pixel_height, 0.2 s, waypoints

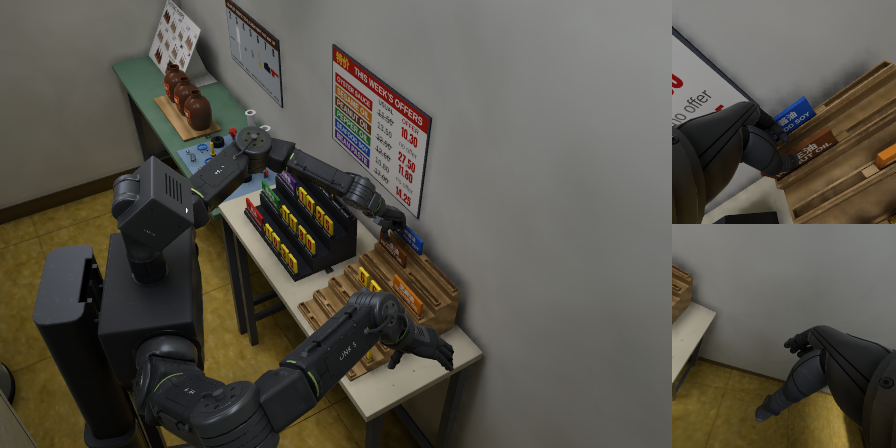R 157 938 662, 0 100 0, 98 0 19, 81, tips 13 -10 103, 18 89 104, 3 90 105, -11 90 102, -24 88 86. L 165 1139 1208, 7 99 -12, -86 0 -52, 11, tips 12 -23 104, 13 -56 105, 5 -37 63, -8 -34 56, -18 -33 50. Base. Camera 1344, 0 67 74, 100 0 0

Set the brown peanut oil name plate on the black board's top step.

R417360406 L393239197500500500501t500500501i500500500m500500499r500500500l500500499 B500500500
